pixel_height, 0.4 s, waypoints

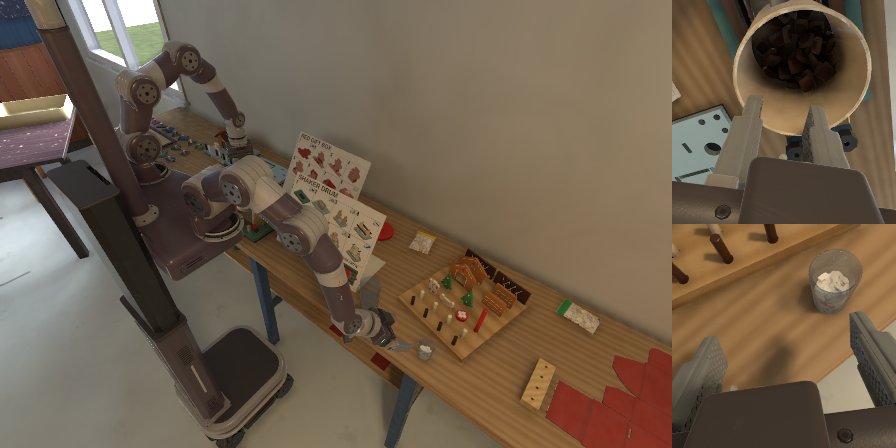R 185 900 555, 70 67 24, 33 0 -94, 94. L -376 760 1214, 0 100 -1, -93 -1 -36, 33. Base. Camera 993, 0 65 76, 100 0 0

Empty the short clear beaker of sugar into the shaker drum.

R400333094500500499496 L243169233500500500500 B500501500
